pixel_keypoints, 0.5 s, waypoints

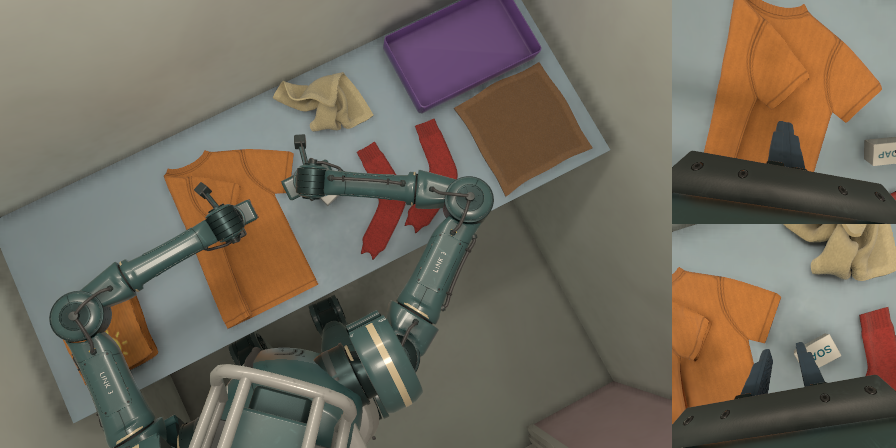R -74 -108 1174, -13 -11 99, 89 -45 6, 34. L -240 -15 1165, -11 -6 99, 89 -45 7, 0. Base. Camera 2061, 0 -13 -99

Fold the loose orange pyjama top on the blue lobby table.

R449406540437412535456397535 L442561507456554508435570505 B500500500
